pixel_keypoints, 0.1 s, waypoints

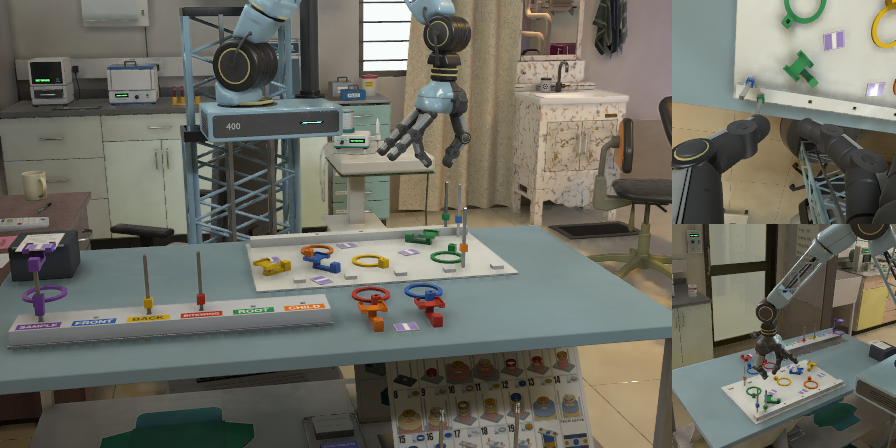R 234 -153 1751, -5 97 25, -95 3 -30, 27, tips 0 -26 176, 30 124 158, 0 24 178, -30 125 157. Base. Camera 524, -1 -96 -27

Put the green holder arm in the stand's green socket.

R611326509617403509595403510t500500500i500501500m500500499r500499500 B500500500
